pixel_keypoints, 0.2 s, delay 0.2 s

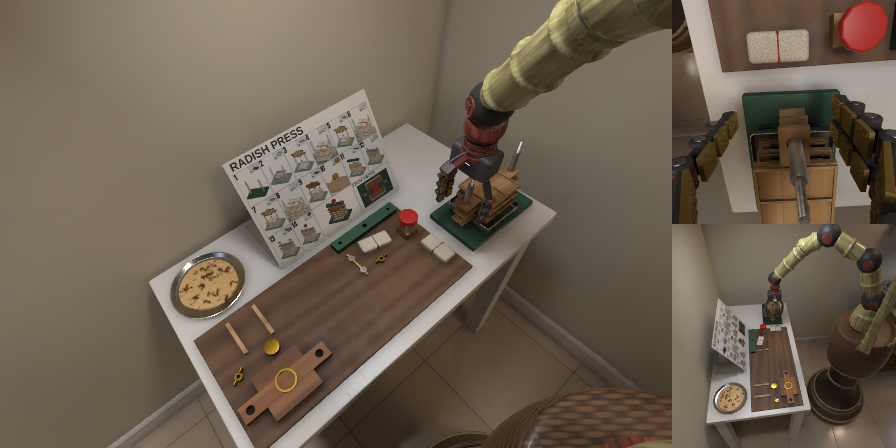R 295 -43 864, 8 61 79, -61 -60 53, 93. Camera 801, -8 -62 -78

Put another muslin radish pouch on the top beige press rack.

R614458509624531508588488508
